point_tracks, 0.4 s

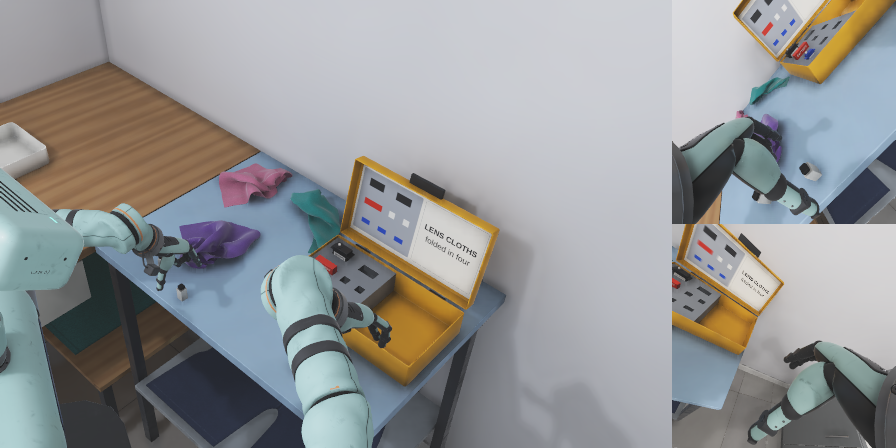R 21 186 1054, -6 76 65, 90 -25 37, 81, tips 13 -10 103, 18 89 104, 3 90 105. L -321 104 1444, -5 76 65, -68 45 -58, 59, tips 12 9 103, 13 -89 104, 5 -37 63. Base. Camera 1910, 6 -76 -65
0: (355.1, 291.3, 0.976)
1: (318.7, 357.5, 1.035)
2: (378.4, 336.6, 1.072)
3: (0.013, -0.010, 0.103)
4: (0.018, 0.089, 0.104)
5: (0.003, 0.090, 0.105)
10: (173.1, 229.7, 1.365)
11: (162.9, 283.1, 1.421)
12: (194.3, 264.1, 1.467)
13: (0.012, 0.009, 0.103)
14: (0.013, -0.089, 0.104)
15: (0.005, -0.037, 0.063)
base: (0.000, 0.000, 0.000)

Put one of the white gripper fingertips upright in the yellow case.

0: (355.2, 291.4, 0.976)
1: (318.7, 357.5, 1.036)
2: (378.5, 336.6, 1.072)
10: (174.1, 237.0, 1.379)
11: (169.7, 286.3, 1.443)
12: (189.4, 273.9, 1.472)
13: (0.013, -0.011, 0.105)
14: (0.013, -0.070, 0.106)
15: (0.006, -0.036, 0.063)
